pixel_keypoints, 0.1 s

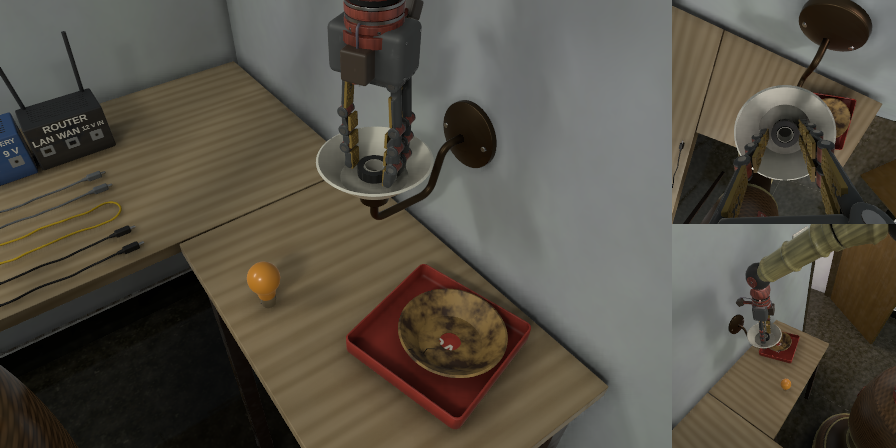R 47 -84 689, 4 73 68, 85 33 -40, 48. Camera 662, -5 -73 -68

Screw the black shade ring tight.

R537273500512390501561413499
